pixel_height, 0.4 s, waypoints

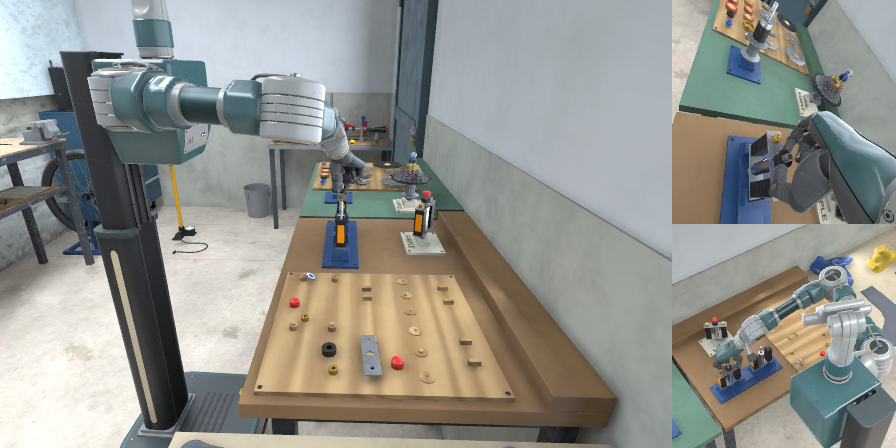R 21 326 1020, 1 100 0, 51 0 86, 8, tips 18 30 106, 18 63 108, 7 44 68, -9 40 61, -21 40 55. Base. Camera 440, 0 38 92, 100 -1 0

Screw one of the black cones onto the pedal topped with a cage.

R342191114500593500492t501509496i502490495m500500496r499500497l500501497 B500500500
